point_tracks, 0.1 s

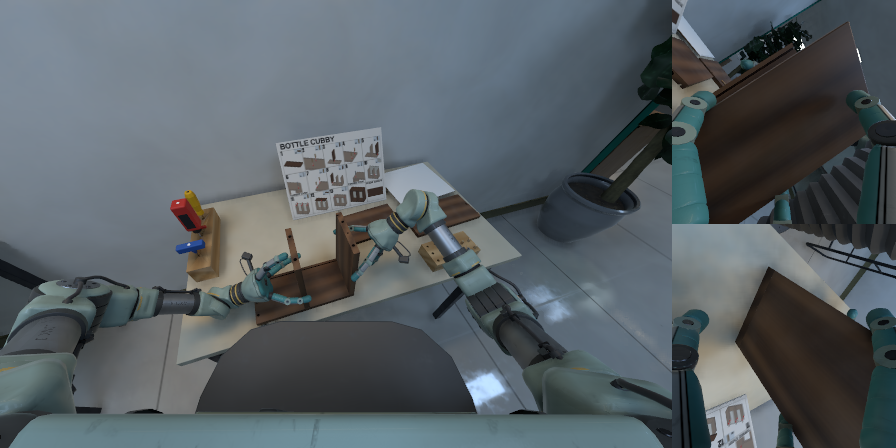R 56 99 676, -68 62 40, -67 -31 -67, 142, tips 0 -88 143, 80 47 141, -80 49 141. L -111 126 616, 92 -40 -2, -27 -57 -78, 142, tips 0 77 147, 70 -43 145, -71 -45 145. Base. Head 0 49. Camera 689, 0 -66 -76
0: (384.0, 231.9, 0.628)
1: (369.0, 261.0, 0.730)
2: (335.5, 249.8, 0.621)
3: (0.000, -0.088, 0.143)
4: (0.080, 0.047, 0.141)
5: (-0.080, 0.049, 0.141)
10: (255.0, 286.1, 0.618)
11: (281.3, 255.5, 0.552)
12: (305.6, 279.8, 0.679)
13: (0.000, 0.077, 0.147)
14: (0.070, -0.043, 0.145)
15: (-0.071, -0.045, 0.145)
base: (0.000, 0.000, 0.000)
head: (0.001, 0.851)

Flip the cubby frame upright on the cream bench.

0: (383.9, 231.7, 0.626)
1: (368.9, 260.9, 0.729)
2: (335.3, 249.7, 0.620)
3: (0.000, -0.096, 0.137)
4: (0.081, 0.057, 0.135)
5: (-0.080, 0.058, 0.136)
10: (254.4, 285.9, 0.616)
11: (280.9, 255.3, 0.550)
12: (305.2, 279.8, 0.676)
13: (0.000, 0.087, 0.144)
14: (0.070, -0.051, 0.145)
15: (-0.071, -0.052, 0.145)
